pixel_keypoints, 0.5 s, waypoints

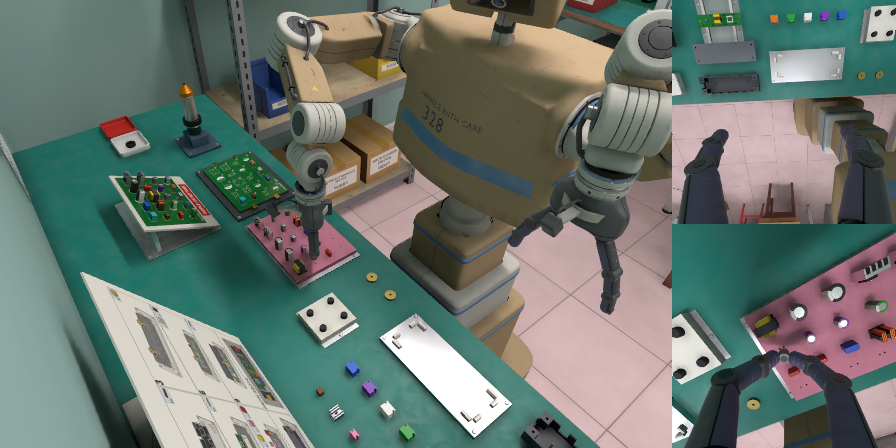R -49 55 1022, 0 73 68, -11 -68 73, 8, tips 0 -13 145, 0 12 146. L 309 63 662, 0 73 68, -59 -55 59, 126, tips 0 75 146, 0 -74 147. Base. Camera 787, 0 -73 -68

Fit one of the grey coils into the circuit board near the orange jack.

R451425547455494546455485540t500507497i500489495 L752467501678521500769616500 B500501500
